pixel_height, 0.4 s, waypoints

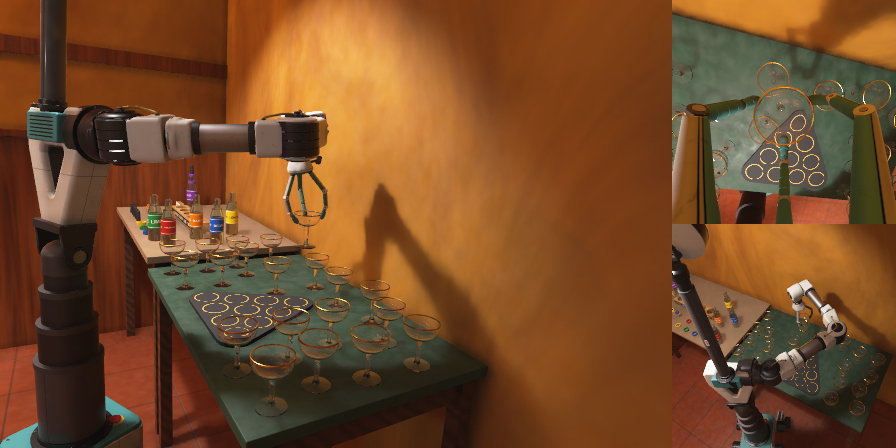R -74 274 1415, 20 98 7, 23 2 -97, 79, tips 0 -46 199, 41 23 200, -38 23 199. Base. Camera 534, 1 20 98, 100 -7 0

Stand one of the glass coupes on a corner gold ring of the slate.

R300236211499512501485t500513499i484488498m514490498
